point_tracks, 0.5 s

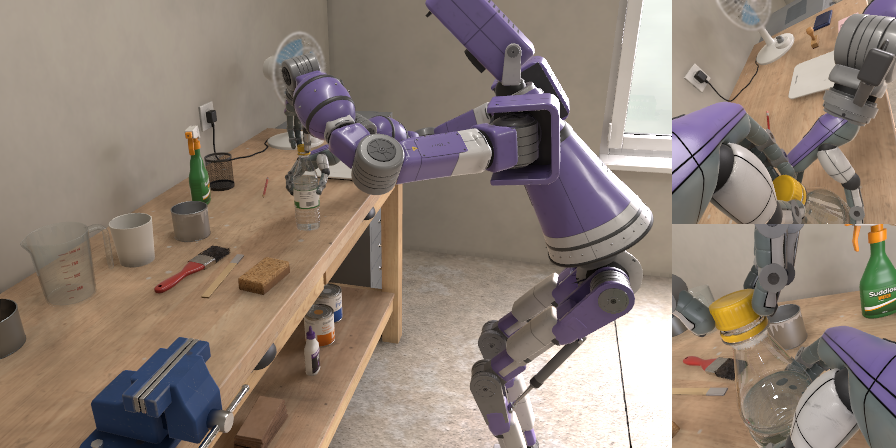R -77 -88 1574, -18 89 -41, -96 -8 26, 54, tips 15 12 124, 21 79 125, 4 82 125, -12 80 121. L -74 -192 1530, 4 92 40, 20 38 -90, 23, tips 16 -29 124, 20 -66 125, 4 -68 125, -12 -62 122. Camera 1529, -4 -92 -40
0: (313.8, 147.7, 1.624)
1: (318.6, 188.8, 1.564)
2: (290.5, 187.0, 1.584)
3: (0.015, 0.012, 0.124)
4: (0.021, 0.079, 0.125)
5: (0.004, 0.082, 0.125)
6: (-0.012, 0.080, 0.121)
10: (301.6, 95.2, 1.483)
11: (306.0, 146.6, 1.511)
12: (303.2, 141.9, 1.550)
13: (0.016, -0.029, 0.124)
14: (0.020, -0.066, 0.125)
15: (0.004, -0.068, 0.125)
16: (-0.012, -0.062, 0.122)

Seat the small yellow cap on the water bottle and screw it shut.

0: (313.8, 147.6, 1.624)
1: (315.8, 188.6, 1.567)
2: (293.2, 187.1, 1.582)
3: (0.014, 0.046, 0.116)
4: (0.020, 0.060, 0.121)
5: (0.004, 0.071, 0.123)
6: (-0.012, 0.075, 0.121)
10: (301.1, 97.1, 1.482)
11: (300.6, 148.4, 1.512)
12: (307.9, 143.6, 1.547)
13: (0.016, -0.028, 0.124)
14: (0.020, -0.067, 0.125)
15: (0.004, -0.069, 0.125)
16: (-0.012, -0.063, 0.122)
